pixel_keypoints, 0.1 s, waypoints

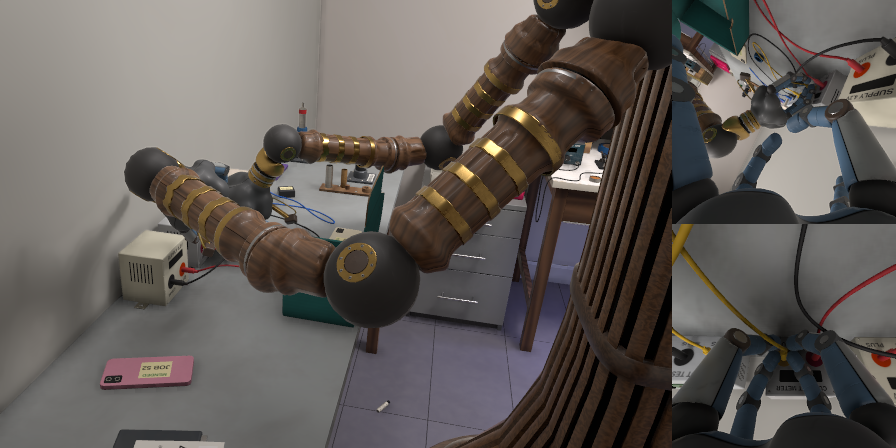R -267 31 1387, -54 72 44, -71 -11 -69, 17, tips 0 -20 177, 18 0 177, 2 16 176, -17 -3 176. L -237 -33 1177, 15 15 98, -38 92 -8, 17, tips 0 19 163, 146 0 157, 0 -18 163, -146 0 158. Base. Camera 1465, 5 -91 -42

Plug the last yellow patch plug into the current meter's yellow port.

R409462501394520505375516497t500493502i509500502m497511504r490504503 L359457501377488501385459501t500500500i501500500m500499500r501500501 B500500500
